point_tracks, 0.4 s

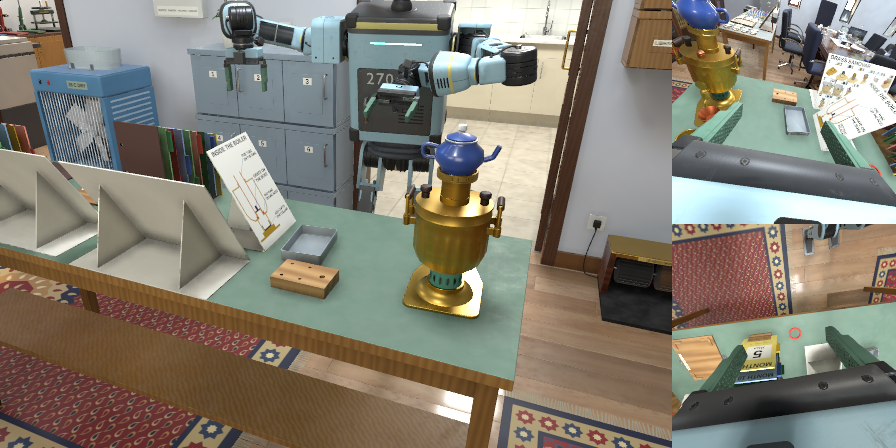R -288 -446 1639, 2 90 43, 96 10 -26, 110. L 142 -305 1404, -41 69 -59, -90 -19 39, 110. Base. Camera 1458, 0 -90 -44
0: (242.7, 47.1, 1.588)
1: (228.3, 85.4, 1.656)
2: (264.8, 86.6, 1.622)
10: (400.3, 90.5, 1.475)
11: (364.5, 111.2, 1.429)
12: (408.4, 116.3, 1.378)
base: (0.000, 0.000, 0.000)

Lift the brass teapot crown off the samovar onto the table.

0: (240.4, 51.5, 1.596)
1: (228.2, 90.5, 1.664)
2: (264.1, 89.5, 1.626)
10: (400.2, 90.5, 1.475)
11: (364.5, 111.2, 1.429)
12: (408.3, 116.3, 1.378)
